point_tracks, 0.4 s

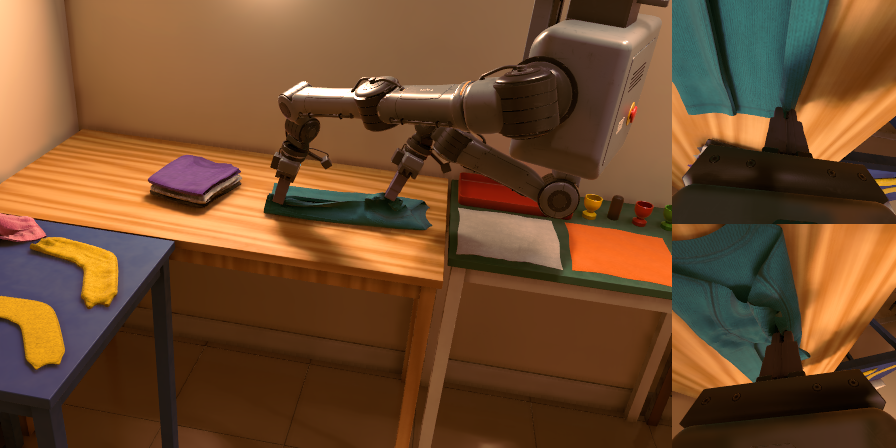R 144 -78 1733, -47 82 32, -3 35 -94, 4. L -149 -70 1747, -31 84 45, -12 44 -89, 5. Base. Camera 1628, 7 -88 -47
0: (413.5, 153.8, 1.694)
1: (390.1, 191.9, 1.744)
2: (390.6, 194.7, 1.722)
10: (291.5, 156.2, 1.693)
11: (277.6, 198.3, 1.736)
12: (279.5, 194.5, 1.758)
base: (0.000, 0.000, 0.000)

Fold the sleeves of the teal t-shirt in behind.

0: (408.3, 150.8, 1.757)
1: (388.8, 190.6, 1.795)
2: (390.7, 192.7, 1.777)
10: (294.9, 156.5, 1.716)
11: (279.3, 198.0, 1.755)
12: (281.1, 194.2, 1.779)
